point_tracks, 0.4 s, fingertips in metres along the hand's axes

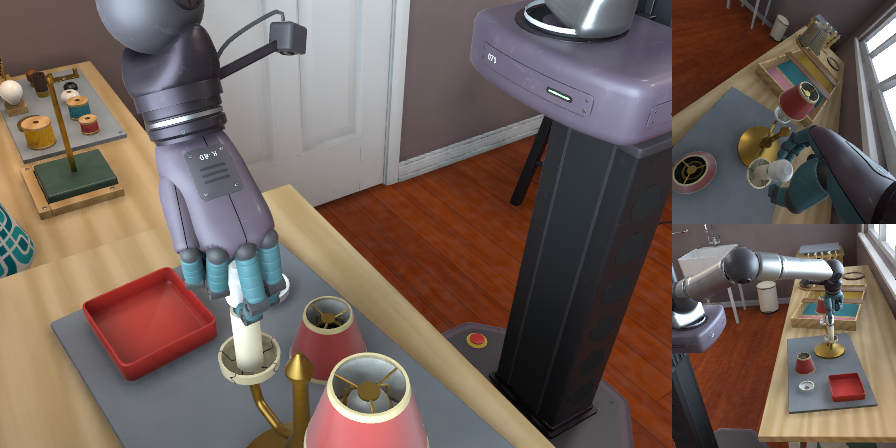R -83 49 572, -9 70 71, 51 65 -57, 38, tips 15 20 124, 23 73 125, 6 73 125, -10 40 66, -22 39 60. Base. Camera 608, 0 -80 -60
0: (236.7, 175.8, 0.486)
1: (225.6, 256.8, 0.588)
2: (254.0, 303.4, 0.555)
3 thumb: (0.015, 0.020, 0.124)
4 index: (0.023, 0.073, 0.125)
5 middle: (0.006, 0.073, 0.125)
6 ring: (-0.010, 0.040, 0.066)
7 little: (-0.022, 0.039, 0.060)
base: (0.000, 0.000, 0.000)

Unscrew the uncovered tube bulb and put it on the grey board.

0: (239.7, 175.9, 0.486)
1: (229.2, 260.6, 0.585)
2: (252.8, 299.2, 0.558)
3 thumb: (0.015, 0.025, 0.124)
4 index: (0.023, 0.068, 0.125)
5 middle: (0.006, 0.068, 0.125)
7 little: (-0.021, 0.039, 0.060)
